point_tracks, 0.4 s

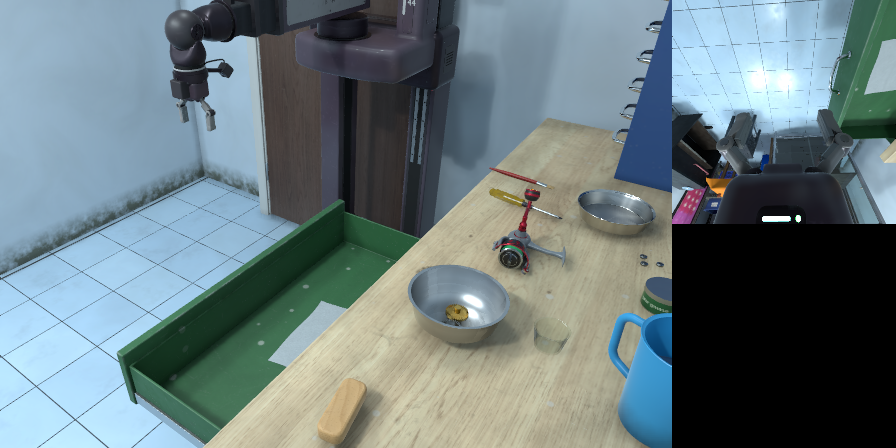R -293 -208 1122, 0 85 53, 82 31 -49, 70. Camera 1395, 0 -85 -53
0: (189.0, 68.2, 1.058)
1: (182.7, 120.5, 1.144)
2: (211.8, 129.7, 1.100)

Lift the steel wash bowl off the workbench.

0: (192.2, 90.6, 1.083)
1: (185.8, 140.2, 1.168)
2: (214.5, 150.0, 1.124)
